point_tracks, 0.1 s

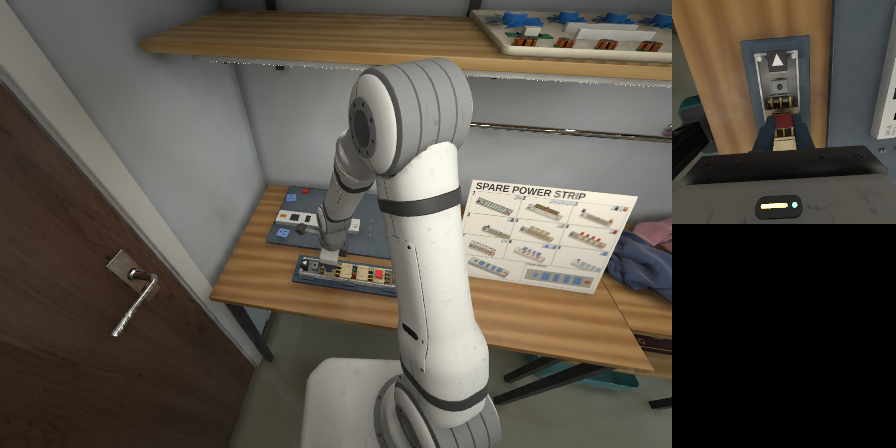R -18 121 789, -6 61 79, 16 -77 61, 25. Base. Camera 726, 0 -67 -74
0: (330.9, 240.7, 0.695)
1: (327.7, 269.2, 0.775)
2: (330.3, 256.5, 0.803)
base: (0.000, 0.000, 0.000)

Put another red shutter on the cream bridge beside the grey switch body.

0: (332.8, 243.5, 0.693)
1: (329.2, 266.9, 0.784)
2: (330.3, 261.1, 0.796)
